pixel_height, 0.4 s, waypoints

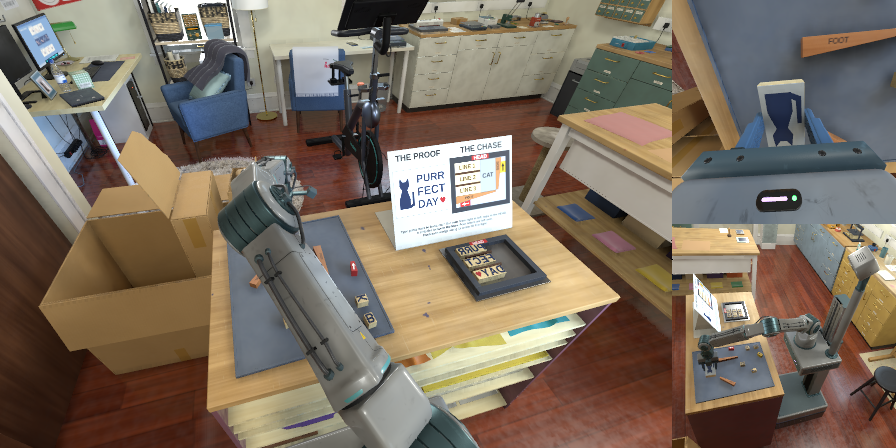R -151 656 690, 0 100 -1, 25 -1 -97, 55. Base. Camera 719, 0 67 75, 100 0 0

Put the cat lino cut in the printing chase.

R314237079500527500490 B500500500
